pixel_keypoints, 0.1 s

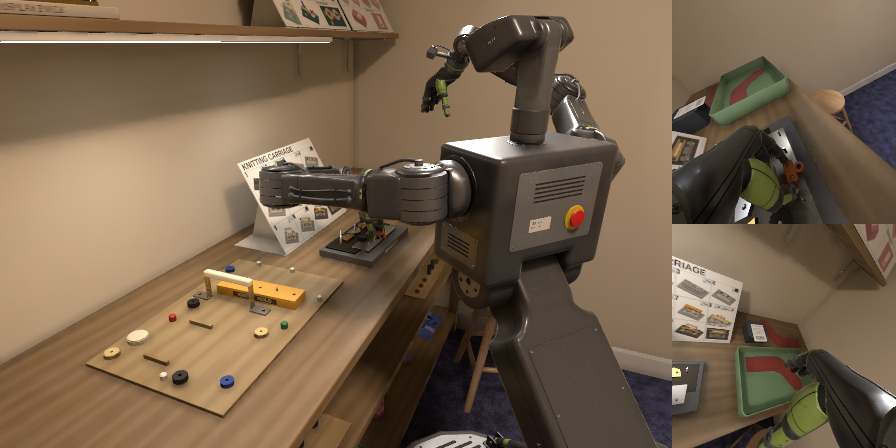R 305 -346 1374, 1 93 37, -40 -33 85, 96, tips 15 -12 123, 21 106 124, 4 106 125, -13 107 122, -28 104 102. L 125 24 1355, 26 94 23, -49 33 -81, 16, tips 16 -25 124, 16 -67 125, 6 -45 62, -10 -43 56, -22 -41 51. Base. Camera 574, -1 -93 -37

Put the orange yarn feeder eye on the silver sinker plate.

R600269500609334500587327500t500500500 L531455501539513505542509496t499489497i501510498m500501501r500500500l501501501 B500500500
